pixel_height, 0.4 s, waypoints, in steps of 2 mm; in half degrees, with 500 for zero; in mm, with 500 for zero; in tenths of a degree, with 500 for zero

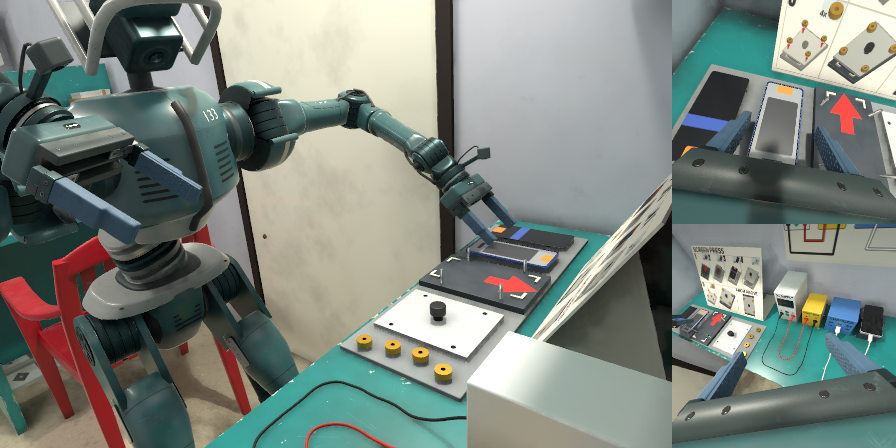R -184 122 421, 79 59 -15, -16 -4 -99, 110. L 294 367 861, 55 68 -49, -66 0 -75, 88. Base. Camera 1234, -4 35 94, 99 10 0

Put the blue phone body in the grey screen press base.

R159206556 L509246416 B500500500
